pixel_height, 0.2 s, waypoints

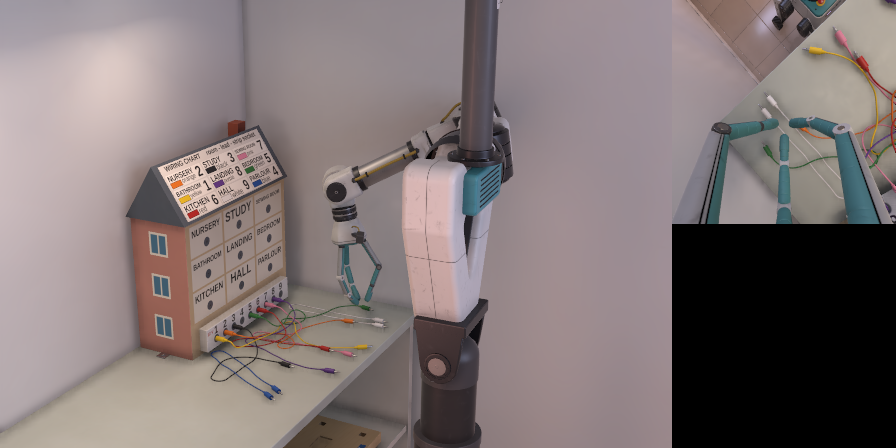R 54 944 2162, 17 98 -9, -97 18 15, 19, tips 0 -16 200, 14 8 199, -13 8 199. Base. Camera 1011, 0 33 94, 100 1 0

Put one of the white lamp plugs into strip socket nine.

R366299059500532483499t500499500i501500500m500500500 B500500500
